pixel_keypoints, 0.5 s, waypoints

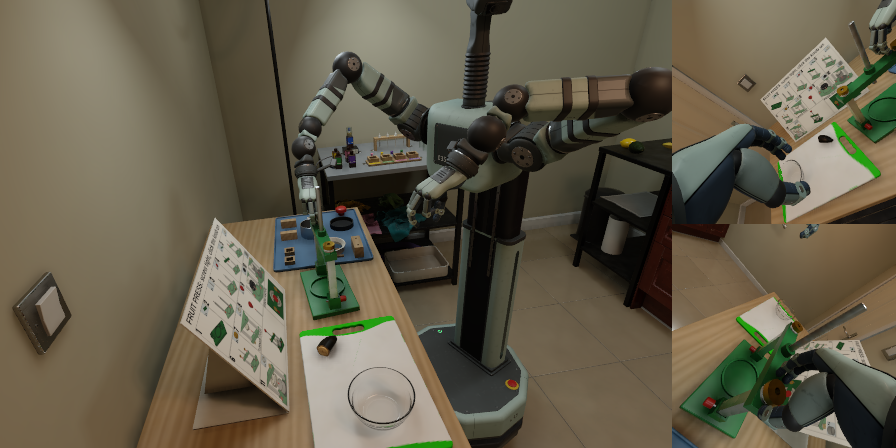R -59 -20 1113, 8 89 45, 7 45 -89, 40, tips 13 13 105, 20 65 105, 5 66 105, -8 34 55. L 187 -11 809, -5 87 49, 92 -15 35, 40, tips 13 -13 104, 19 -65 105, 5 -66 105, -9 -34 55. Base. Camera 1529, -7 -89 -45

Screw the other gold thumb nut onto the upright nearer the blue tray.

R474430499469486490489491509t500500500i500500500m500500500r500500500 L598410500601487501575495498t500500500i500500500m500499500r500499500 B500500500
